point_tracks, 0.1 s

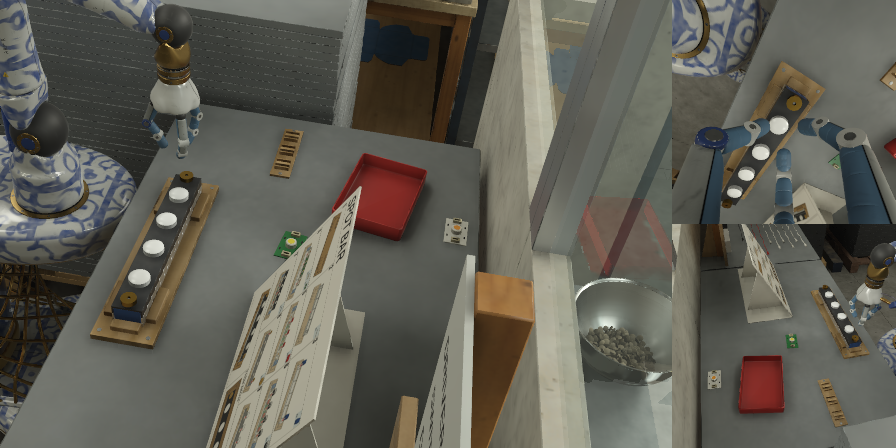R -307 -155 1601, -9 75 65, 99 15 -4, 37, tips 0 -27 146, 23 13 146, -23 13 147. Base. Camera 1110, 10 -75 -65
0: (173.7, 89.7, 1.523)
1: (162.0, 140.7, 1.603)
2: (190.7, 144.9, 1.600)
3: (0.000, -0.027, 0.146)
4: (0.023, 0.013, 0.146)
5: (-0.023, 0.013, 0.147)
base: (0.000, 0.000, 0.000)

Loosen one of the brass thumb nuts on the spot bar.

0: (173.3, 89.8, 1.523)
1: (161.5, 140.8, 1.602)
2: (190.4, 145.1, 1.600)
4: (0.022, 0.014, 0.147)
base: (0.015, 0.021, 0.001)
